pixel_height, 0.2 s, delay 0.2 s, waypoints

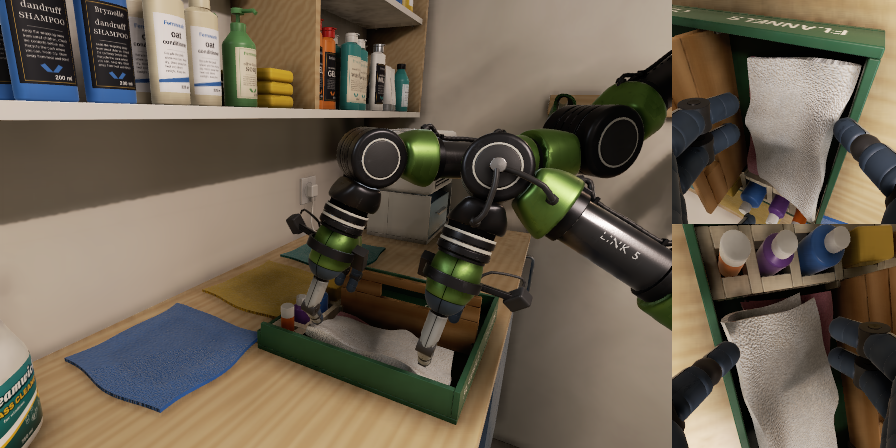R 1 279 565, -3 88 47, 54 -39 75, 61, tips 0 -40 145, 12 39 147, -12 38 147. L 146 287 486, 2 89 45, -51 39 -76, 65, tips 0 44 146, 12 -39 147, -12 -39 147. Base. Camera 386, 1 27 96, 100 -2 0

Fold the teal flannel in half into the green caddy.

R330284132499499501501t500501500i500500500m500499500 L436316124499500500497t500497500i500500500m500500500 B500500500
